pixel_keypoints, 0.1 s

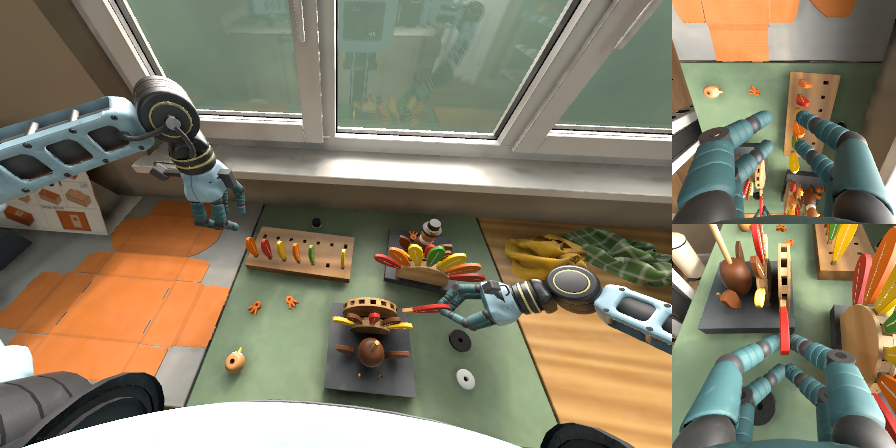R 264 202 525, -72 39 58, 9 -77 63, 3, tips 19 -9 130, 19 10 131, -19 6 130, -19 -4 130. L -226 -14 471, 0 63 78, 9 -78 62, 24, tips 19 20 131, 19 -20 131, -19 -20 131, -19 20 131. Base. Camera 634, 0 -63 -78

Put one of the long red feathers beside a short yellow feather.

R668613502610632507609623498t500515493i500477488m500480489r500521488 L366420500396479496389499505t500500500i500500500m500500500r500500500 B500500500
